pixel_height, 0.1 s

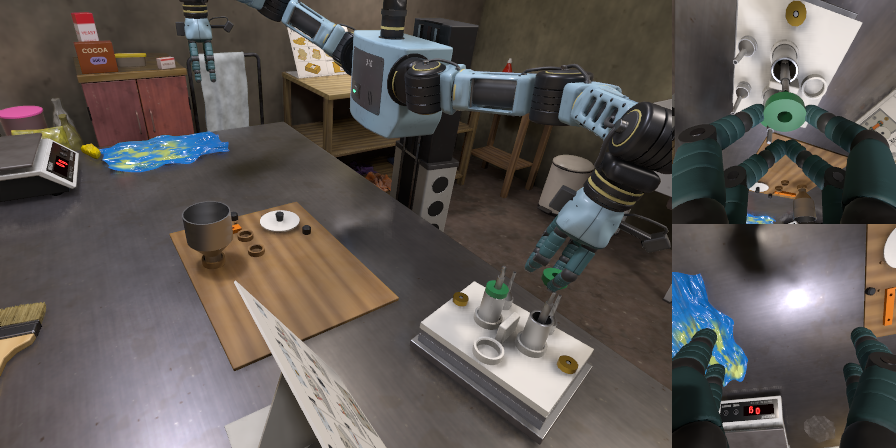R -353 245 1157, 0 100 0, 34 0 -94, 112, tips 19 -66 131, 19 66 131, -19 66 131, -19 -66 131. L 323 361 473, -21 97 14, -54 0 -84, 29, tips 18 23 130, 19 -22 130, -19 -4 130, -19 7 130. Base. Camera 578, 2 53 85, 100 -4 0

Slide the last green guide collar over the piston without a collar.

R203071334 L545270214500500500485t500486496i500523491m500522487r500479488
